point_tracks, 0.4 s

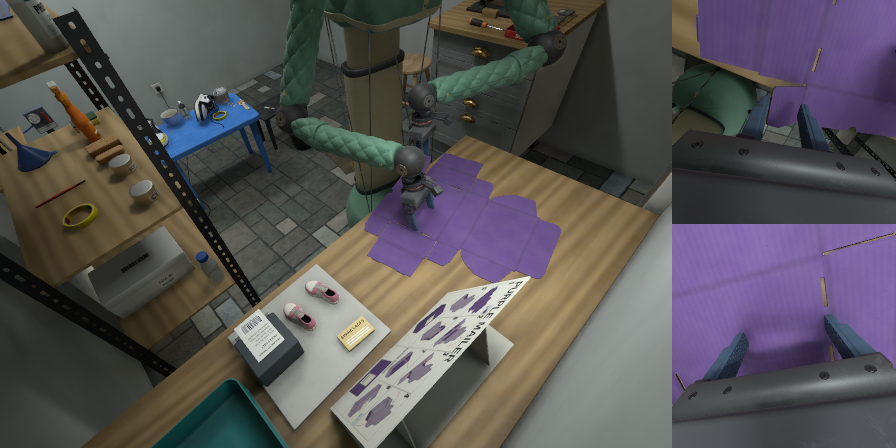R 278 -27 1089, 34 72 61, -58 67 -47, 100. L 311 -245 1209, 19 75 64, -59 60 -53, 38. Base. Camera 860, -13 -64 -76
0: (414.5, 185.3, 1.016)
1: (430.2, 202.8, 1.117)
2: (412.9, 227.2, 1.061)
10: (421.5, 122.6, 1.133)
11: (418.7, 158.2, 1.194)
12: (426.0, 150.3, 1.225)
base: (0.000, 0.000, 0.000)

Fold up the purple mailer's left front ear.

0: (414.5, 188.3, 1.026)
1: (430.1, 205.3, 1.127)
2: (412.8, 229.7, 1.071)
10: (414.8, 127.9, 1.101)
11: (412.2, 164.3, 1.161)
12: (419.7, 156.3, 1.192)
